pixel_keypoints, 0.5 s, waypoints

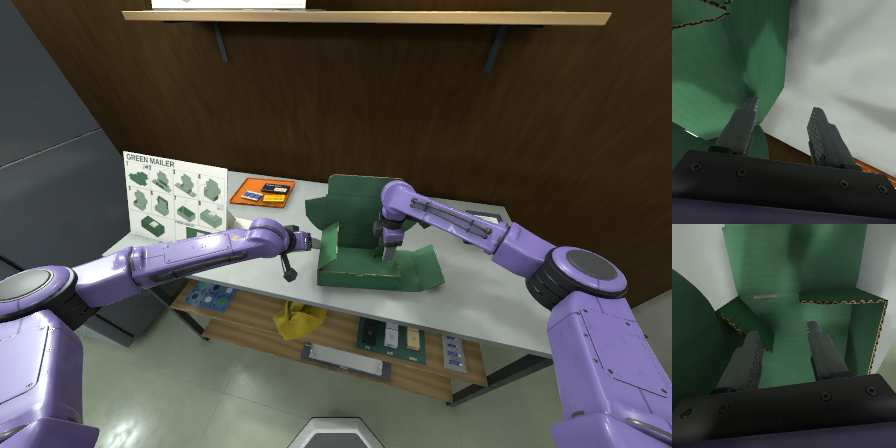R 154 80 700, 1 70 71, 6 71 -70, 50. L -87 66 695, 35 16 92, -94 12 33, 56. Base. Head 0 44. Camera 622, 0 -72 -69

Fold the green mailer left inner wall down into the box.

R552497519544528512549556495 L453525503462532505486528499 B500500500
